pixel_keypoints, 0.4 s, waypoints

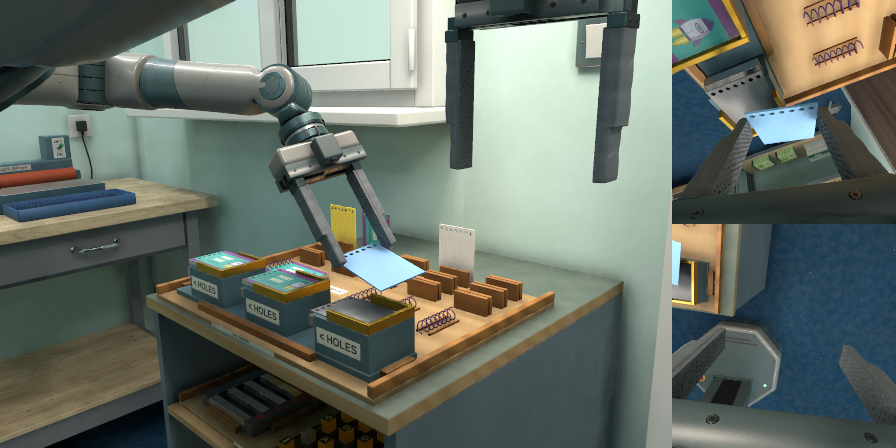R 171 -56 530, 3 97 23, 69 15 -71, 128. L 36 33 810, 44 87 -22, 82 -29 50, 74. Base. Camera 360, -3 -97 -23

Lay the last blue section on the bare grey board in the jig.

R694194500 L454474506519566496471590480 B500500500
